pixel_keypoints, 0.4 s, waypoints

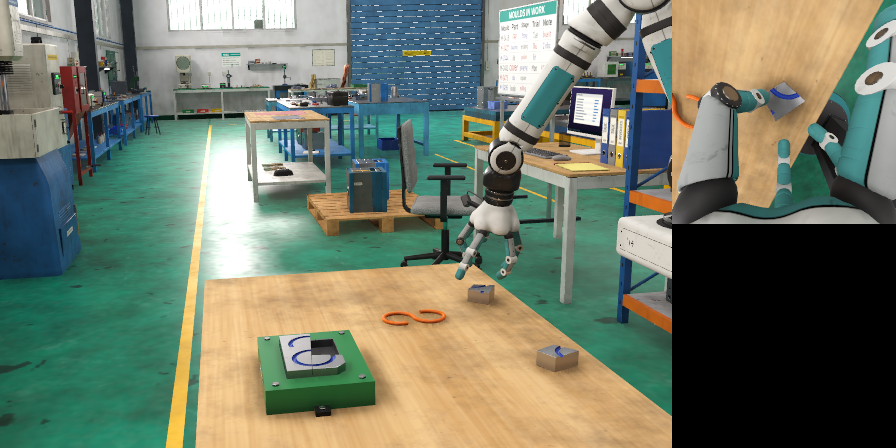R 333 91 1602, -7 92 38, 92 21 -34, 65, tips 0 -41 147, 112 -37 129, 24 33 146, -24 33 147, -112 -36 129. Base. Camera 520, -2 -98 -21

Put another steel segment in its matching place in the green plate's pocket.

R655523515625589513666605512t500499500i500501501m500500500r500500500l500500500 B500500500
